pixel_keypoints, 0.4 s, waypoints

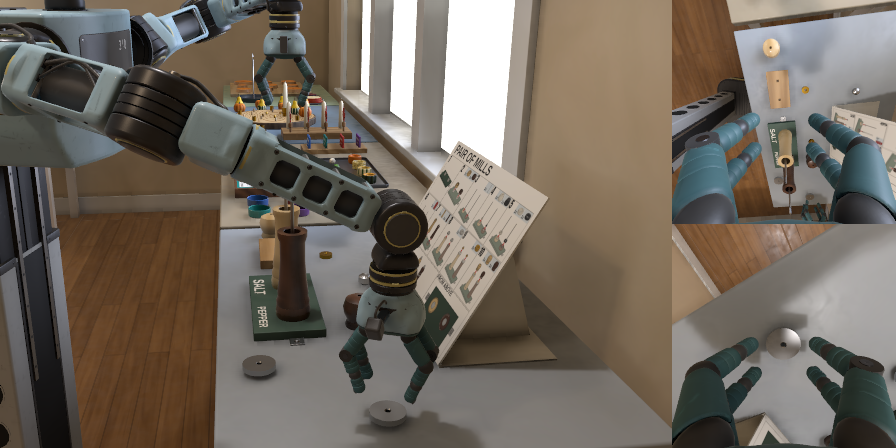R 69 206 933, -2 95 31, -95 -11 29, 52, tips 19 -34 131, 19 34 131, -19 34 131, -19 -34 131. L -102 -255 1438, -1 95 31, 100 0 3, 50, tips 19 33 131, 19 -33 131, -19 -33 131, -19 33 131. Base. Camera 542, 1 -95 -31

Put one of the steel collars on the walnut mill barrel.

R554654517578783515524768516t500500500i500500500m500500500r500500500 L448219500467311500430310500t500501501i500500500m500500500r500500500 B500500500
